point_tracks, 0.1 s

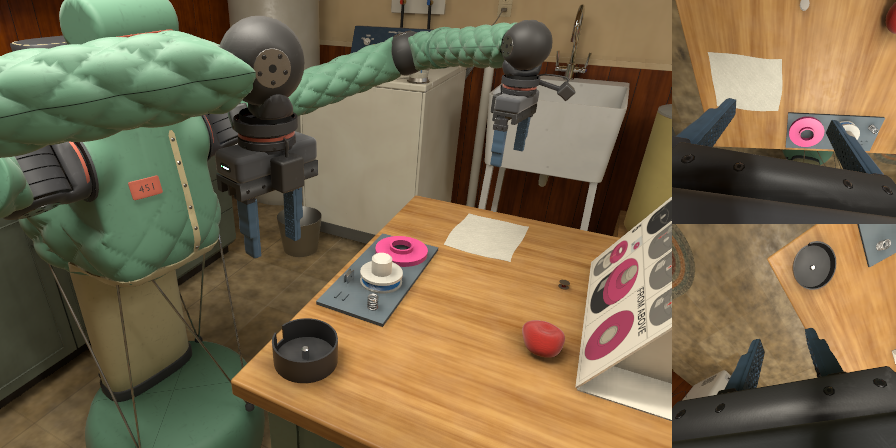R -77 17 605, 0 89 46, 72 -32 62, 51. L 354 -147 1008, 0 89 46, -63 36 -69, 110. Camera 1375, 0 -89 -46
0: (266.3, 142.8, 0.549)
1: (248.6, 246.6, 0.583)
2: (294.5, 227.2, 0.626)
10: (517.5, 92.2, 0.953)
11: (494.6, 159.8, 0.963)
12: (519.2, 143.3, 1.053)

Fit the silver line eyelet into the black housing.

0: (282.8, 147.8, 0.599)
1: (275.4, 238.0, 0.645)
2: (299.0, 230.8, 0.663)
10: (517.6, 92.4, 0.953)
11: (494.8, 160.0, 0.964)
12: (519.4, 143.4, 1.053)
